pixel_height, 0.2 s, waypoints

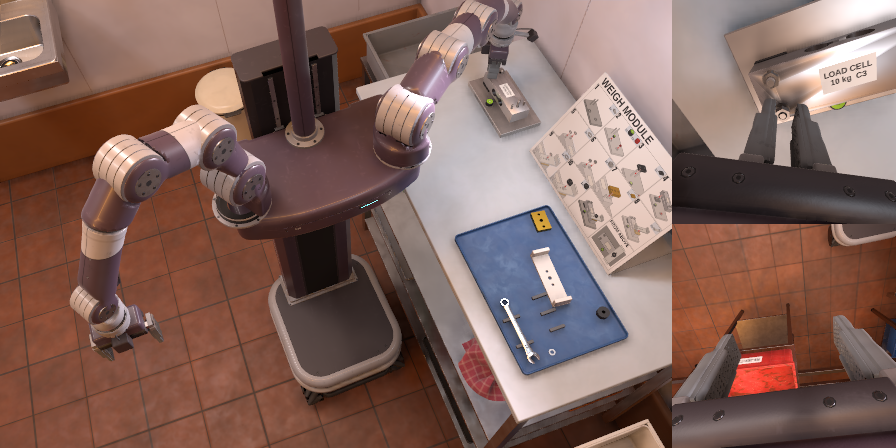R -471 1252 445, 0 100 0, 93 0 37, 94. L 403 1409 1321, 0 100 -1, -15 -1 -99, 19. Base. Camera 1496, -4 87 50, 100 4 0

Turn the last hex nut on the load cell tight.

R133343244500500500500 L491070087500471500500 B500500500
